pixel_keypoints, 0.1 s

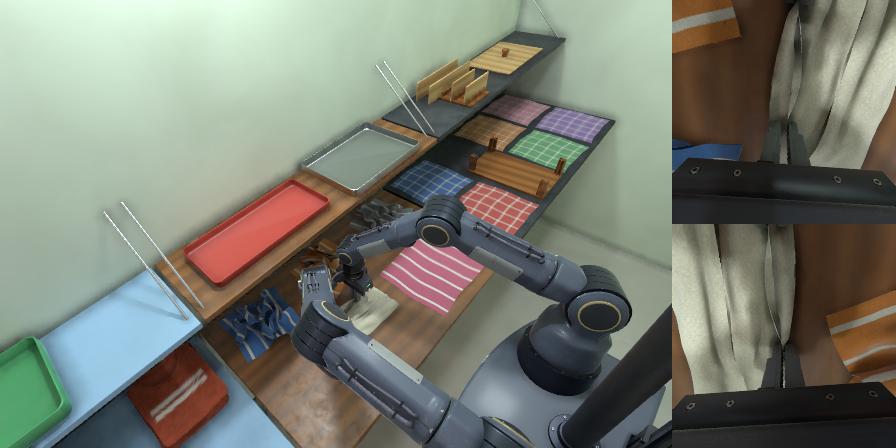R 65 233 1201, 9 72 68, -72 -43 55, 2. L -29 307 1137, 10 72 68, 72 43 -55, 7. Base. Camera 1013, -10 -72 -69

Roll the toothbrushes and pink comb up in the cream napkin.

R517569494520606497517603493 L484612494494652492485642497 B500500500
